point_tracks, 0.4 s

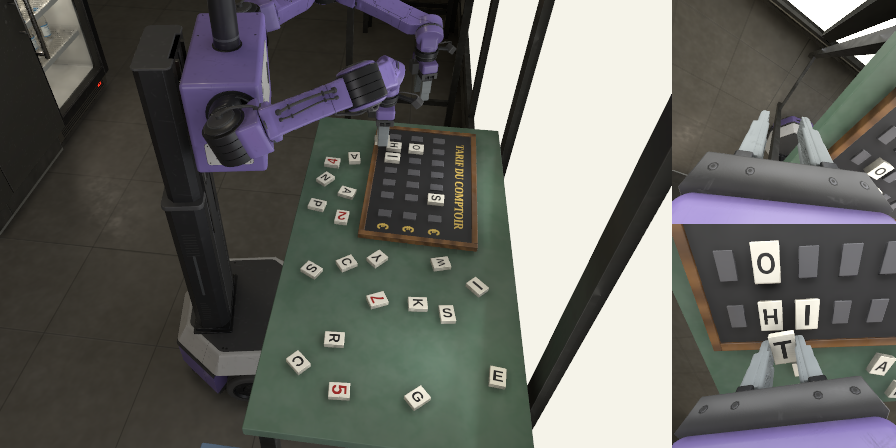R 133 -249 1654, -1 69 72, -1 72 -69, 32. L 270 -417 1818, 0 69 72, 24 70 -67, 41. Base. Camera 1896, 1 -70 -72
0: (384.3, 101.2, 1.568)
1: (381.0, 130.9, 1.672)
2: (381.7, 142.1, 1.636)
10: (424.6, 57.0, 1.731)
11: (423.6, 96.5, 1.797)
12: (417.0, 86.0, 1.838)
base: (0.000, 0.000, 0.000)

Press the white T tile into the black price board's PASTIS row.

0: (417.5, 115.2, 1.525)
1: (413.0, 148.6, 1.618)
2: (413.0, 153.0, 1.604)
10: (424.7, 57.1, 1.732)
11: (423.7, 96.6, 1.798)
12: (417.0, 86.1, 1.839)
